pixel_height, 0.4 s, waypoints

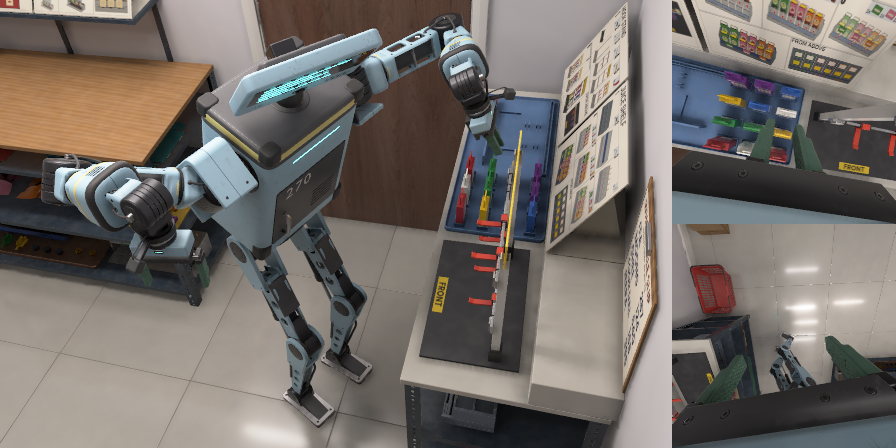R -421 1013 898, -1 100 0, -99 -1 10, 110. L 316 1177 1438, 42 90 -12, -27 0 -96, 26. Base. Camera 1448, -7 70 71, 100 10 0

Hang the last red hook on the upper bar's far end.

R175279435500500500500 L501126223501500499500 B500500500
